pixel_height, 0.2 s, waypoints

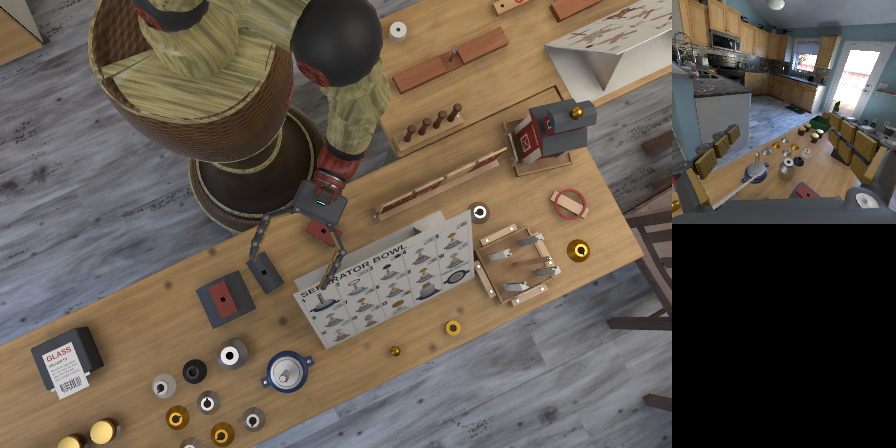R -97 1115 39, -42 11 -90, -90 -21 39, 132. Base. Camera 1511, 0 99 12, 100 0 0

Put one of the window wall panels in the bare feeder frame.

R286273396500500500500 B527521500
